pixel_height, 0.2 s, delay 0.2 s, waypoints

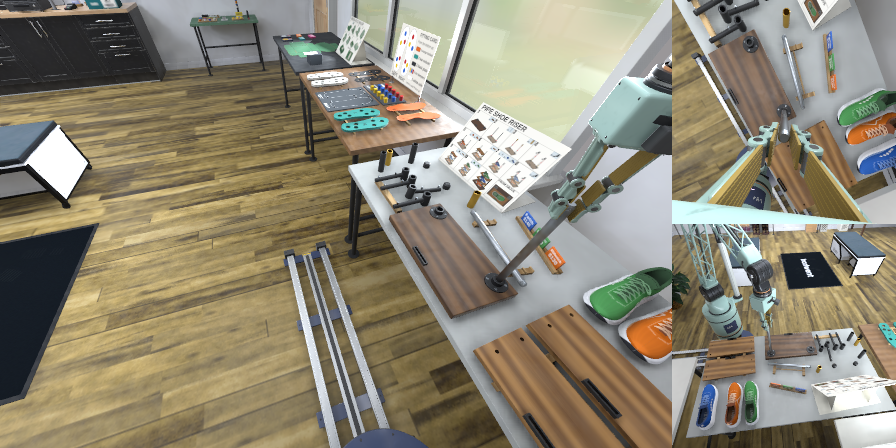R 499 375 383, 0 100 0, 96 0 -29, 23. Base. Head 37 48. Camera 731, 0 74 67, 100 0 0

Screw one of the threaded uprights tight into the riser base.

R567207356500499500508 B500500500 E495500
